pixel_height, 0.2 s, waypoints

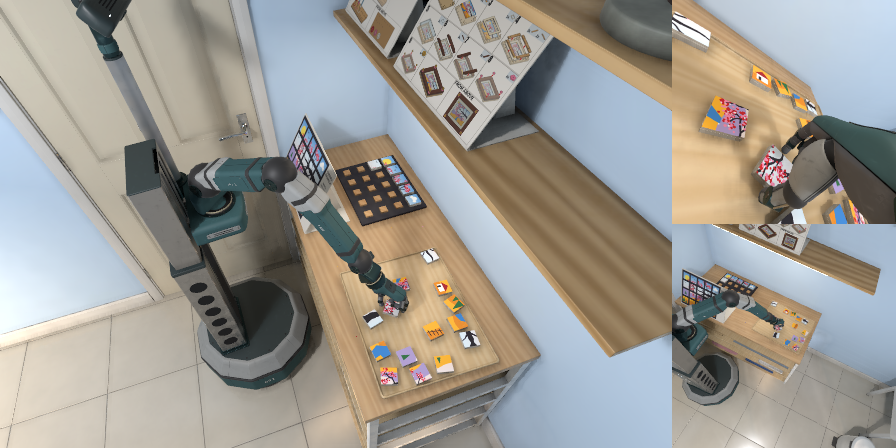R 119 1201 656, -3 100 -8, 93 0 -36, 38, tips 16 11 125, 15 83 125, 6 43 74. Base. Camera 1227, -4 76 65, 100 6 0

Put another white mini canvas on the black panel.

R391306022500500500501t500500500i500499500m500500500 B500500500
